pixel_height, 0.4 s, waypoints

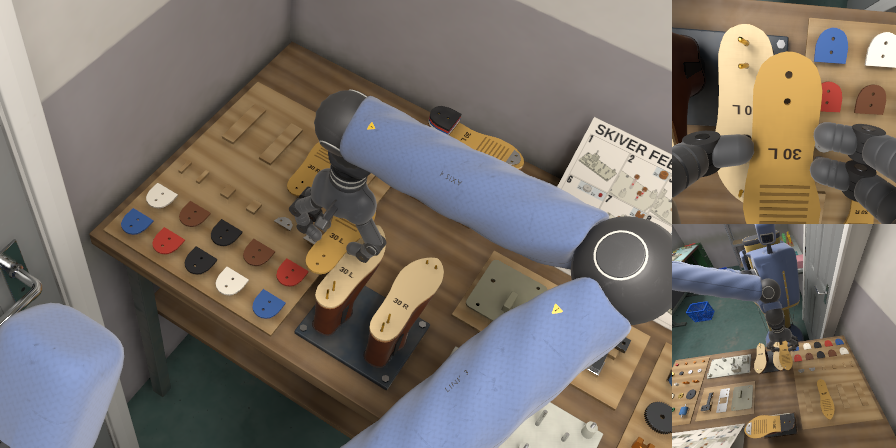R 96 1205 842, -3 100 2, -84 -3 54, 44, tips 0 -35 159, 15 32 160, -15 32 160. Base. Camera 1384, 6 81 59, 100 -8 0

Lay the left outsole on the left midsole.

R347262174499500500486t500509496i500492497m500492497
